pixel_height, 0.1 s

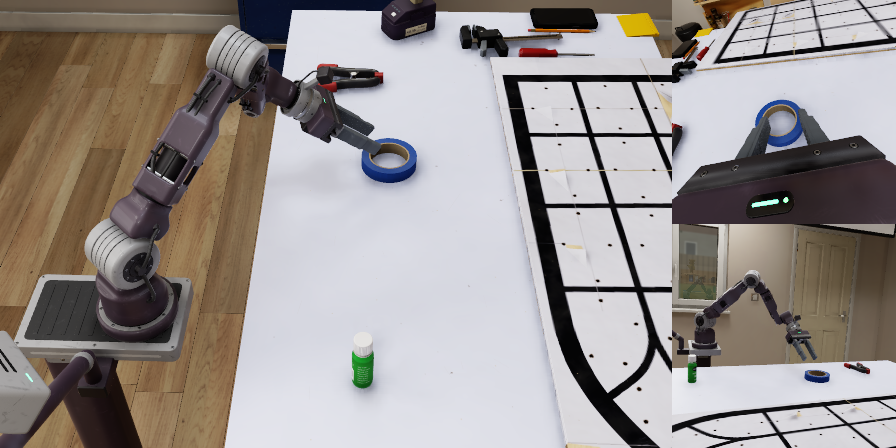R 56 983 1233, 77 62 13, 18 -2 -98, 50. Camera 1073, -1 70 71, 100 1 0

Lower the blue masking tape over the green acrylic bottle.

R369126081501491501500
